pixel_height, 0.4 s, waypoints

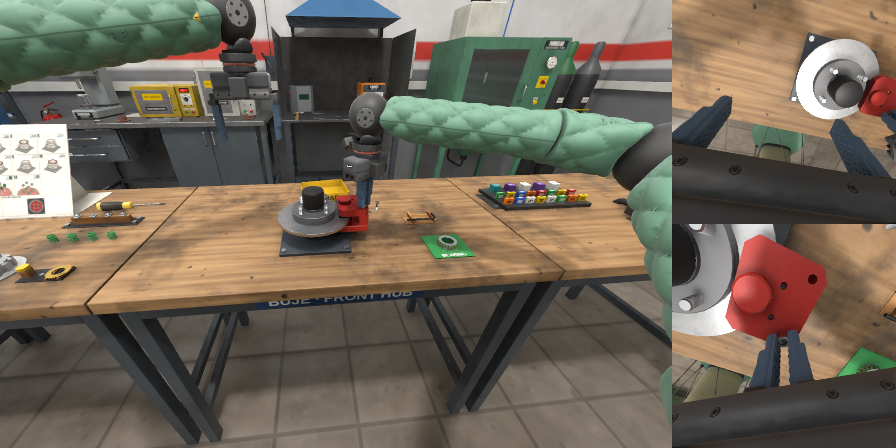R 73 287 578, 0 100 0, 74 0 67, 10. L -193 121 581, 0 100 0, 99 0 10, 110. Base. Head -6 31. Camera 409, 0 53 85, 100 0 0

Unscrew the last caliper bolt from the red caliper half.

R363200121500397500490 L250134288500500500500 B500500500
